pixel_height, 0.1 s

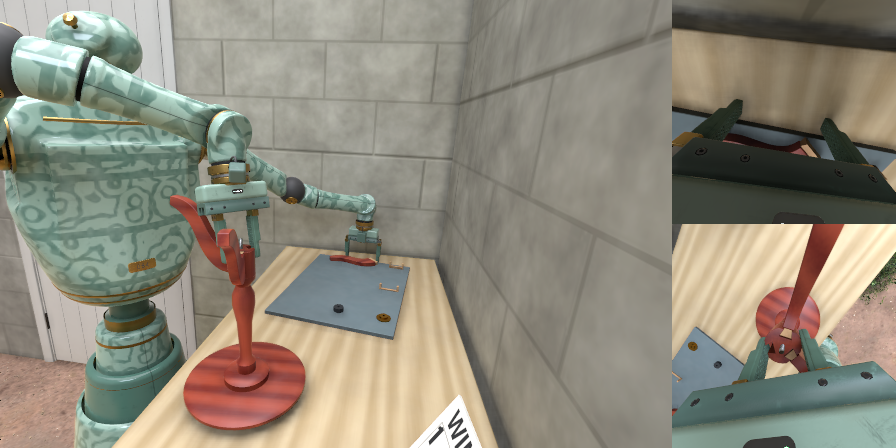R -156 221 564, 15 97 -18, -79 1 -61, 42. L 124 493 1265, 0 100 0, 96 0 -28, 110. Base. Camera 505, 1 27 96, 100 -4 0

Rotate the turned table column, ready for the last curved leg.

R237256281499512500491 L361257012 B500500500
